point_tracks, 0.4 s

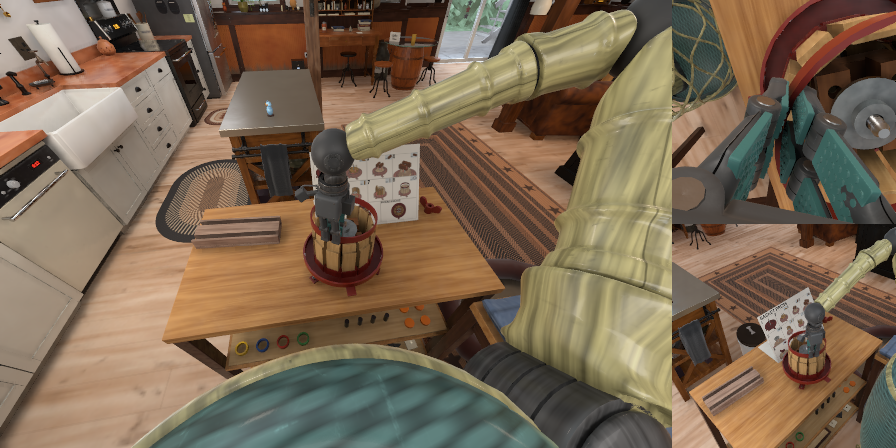R -10 28 619, -2 72 69, 36 -64 68, 7. Base. Camera 706, 0 -69 -72
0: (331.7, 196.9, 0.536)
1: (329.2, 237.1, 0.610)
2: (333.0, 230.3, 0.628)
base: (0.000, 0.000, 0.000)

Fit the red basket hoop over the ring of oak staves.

0: (331.9, 200.2, 0.543)
1: (330.0, 238.5, 0.620)
2: (332.9, 233.3, 0.633)
